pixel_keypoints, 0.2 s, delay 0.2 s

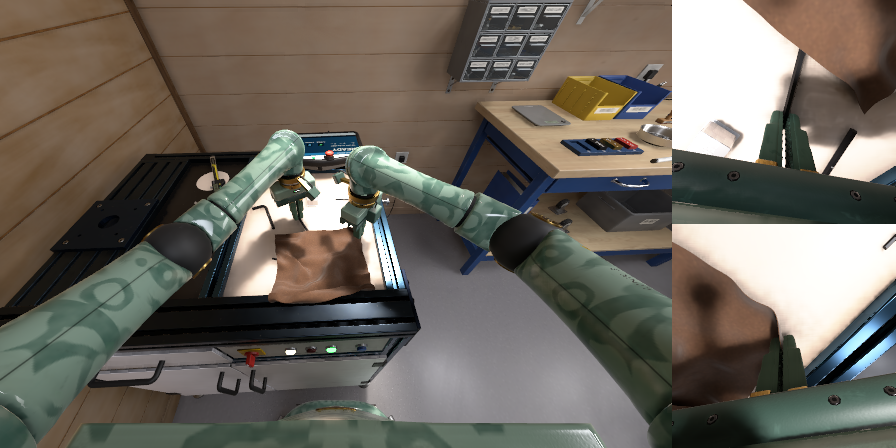R 61 23 601, 0 66 75, 60 -60 53, 2. L -112 -28 654, -1 66 75, -86 38 -34, 5. Base. Head 0 49. Camera 1388, 0 -66 -75

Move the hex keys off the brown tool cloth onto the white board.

R525462500518516496525506503 L453427525457478525462475520 B500500500 E500500
